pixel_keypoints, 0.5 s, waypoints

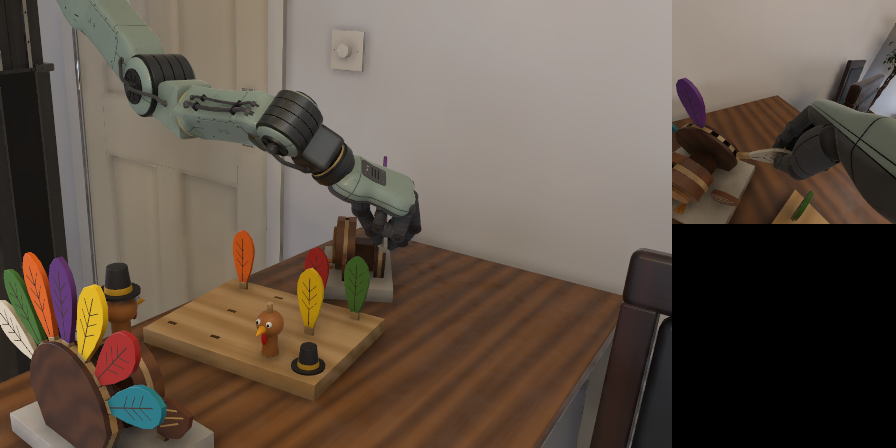R 76 18 1011, 6 72 69, 100 -2 -7, 1, tips 19 45 149, 32 64 150, 8 66 149, -14 51 67. Camera 477, 4 -95 -32

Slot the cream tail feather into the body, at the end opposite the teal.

R548430502542516503552518502t502519493i497489495m499492497r500500500
